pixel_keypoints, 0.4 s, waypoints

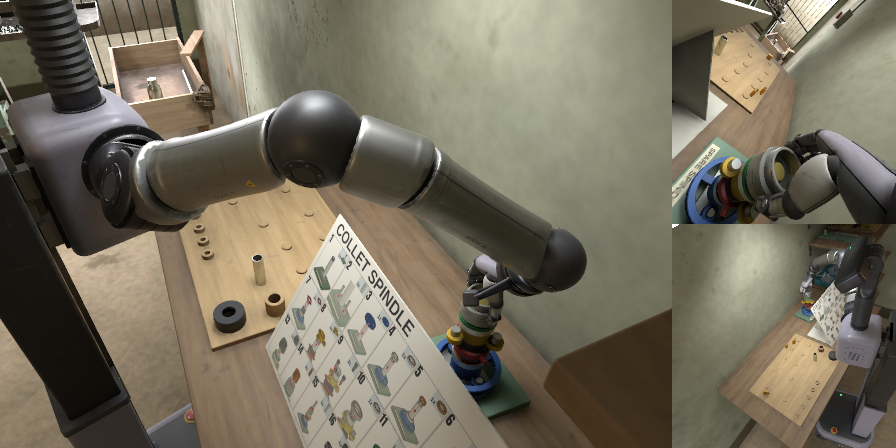R 219 118 715, 2 78 62, -11 -62 78, 51, tips 11 6 104, 18 71 105, 3 69 105, -10 67 102. Base. Camera 730, -1 -78 -62

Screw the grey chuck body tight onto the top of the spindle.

R659525499631628521656603479t503520498i500490499m501494499r500497500 B500500500
